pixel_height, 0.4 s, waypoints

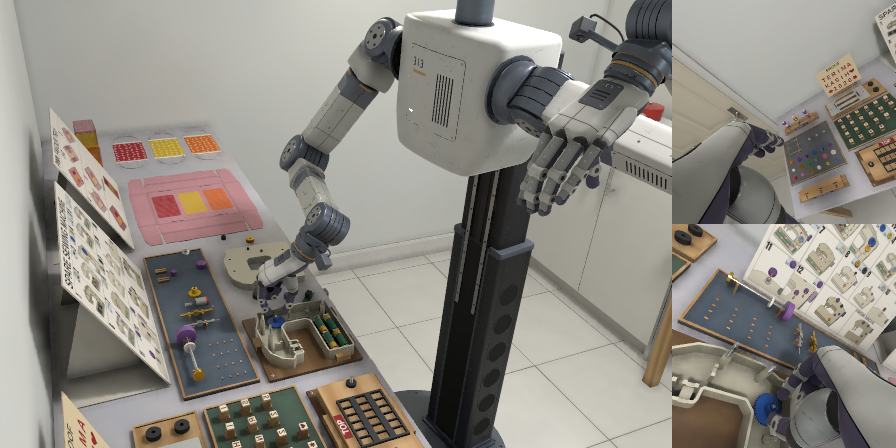R -93 808 1096, 1 100 1, -99 1 -13, 8, tips 15 31 124, 16 63 125, 7 44 74, -10 40 66, -21 39 59. L 291 324 707, 0 100 0, 85 0 53, 96, tips 15 12 123, 21 -106 124, 4 -106 125, -13 -107 122, -28 -104 102. Base. Camera 859, 2 48 88, 100 -4 0

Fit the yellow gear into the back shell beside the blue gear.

R267297073500496500516t500489500i499511500m500500500r500500499l500500500 B500500500
